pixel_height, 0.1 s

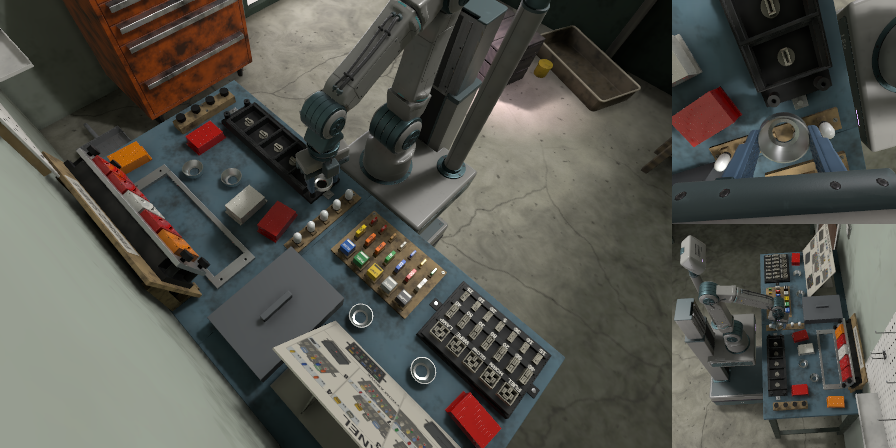R 3 773 524, 0 100 0, 86 0 52, 52. Base. Camera 873, 4 88 47, 100 -5 0

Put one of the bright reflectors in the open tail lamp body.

R312164093501481500494 B500500500
